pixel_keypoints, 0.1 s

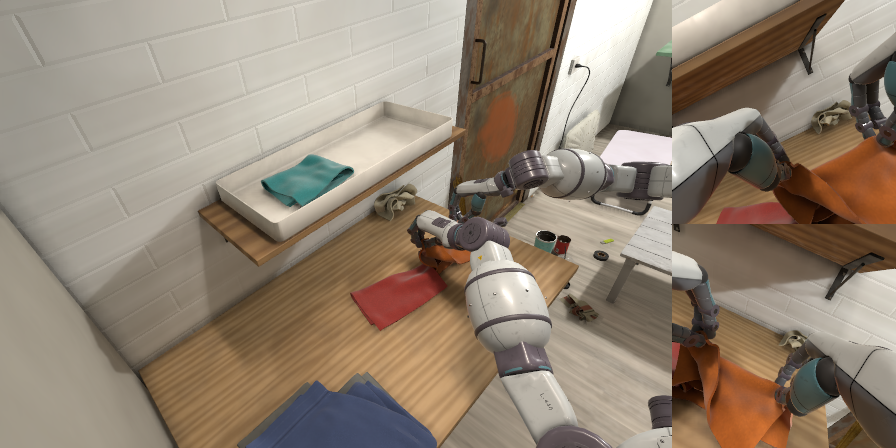R 391 -12 1170, -12 81 58, -69 -48 54, 0, tips 26 53 151, 33 73 155, 5 65 153. L 256 51 1079, -7 49 87, 67 67 -32, 0, tips 21 -52 152, 25 -71 155, 5 -63 152. Base. Camera 844, -11 -78 -61

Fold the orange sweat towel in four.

R631444512624496510618491510t500527488i497476490m502494497 L602501504590533505585525504t505470486i503524490m502506497 B500500500
